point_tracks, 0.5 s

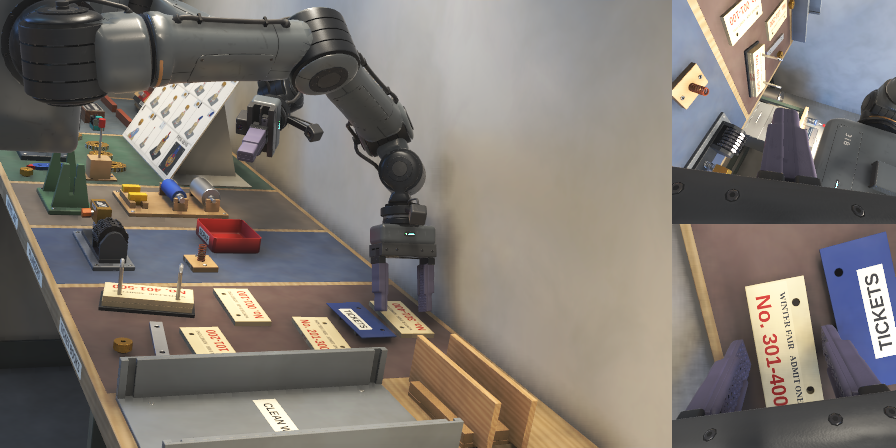R 105 125 1602, 0 99 -11, -93 -4 -38, 66. L -150 -119 1730, -23 56 -80, 7 -81 -59, 0. Base. Camera 577, 15 -95 -28
0: (401.7, 226.8, 1.615)
1: (426.6, 303.2, 1.618)
2: (377.3, 302.5, 1.586)
10: (266.2, 118.6, 1.826)
11: (246.4, 147.4, 1.724)
12: (246.1, 157.4, 1.736)
base: (0.000, 0.000, 0.000)

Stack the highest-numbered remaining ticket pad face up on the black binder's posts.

0: (400.3, 233.8, 1.618)
1: (414.1, 310.0, 1.614)
2: (387.8, 309.7, 1.596)
